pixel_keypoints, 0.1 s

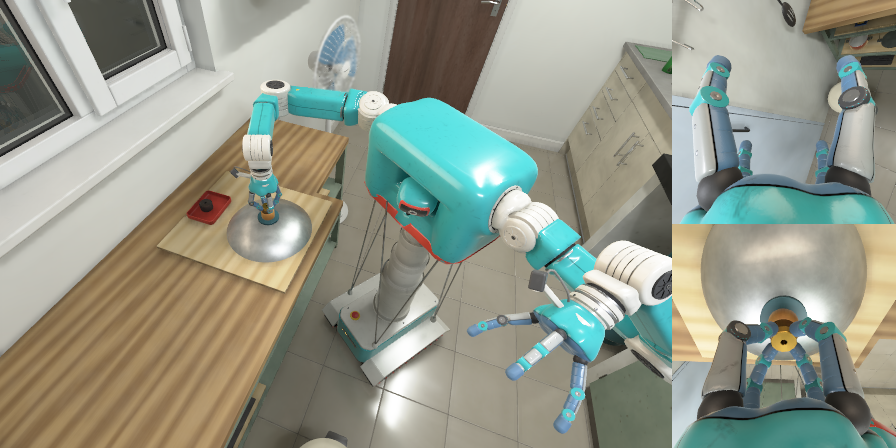R -215 -57 1010, -5 66 75, 87 -33 36, 23, tips 0 -18 122, 18 0 122, 0 18 123, -18 0 122. L 250 209 458, -73 67 7, -52 -63 58, 126, tips 0 73 123, 73 0 123, 0 -73 123, -73 0 123. Base. Camera 847, 6 -66 -75

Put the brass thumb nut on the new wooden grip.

R426428502426472508435472494t500510495i485500493m500484492r515500493 L743637500 B500500500
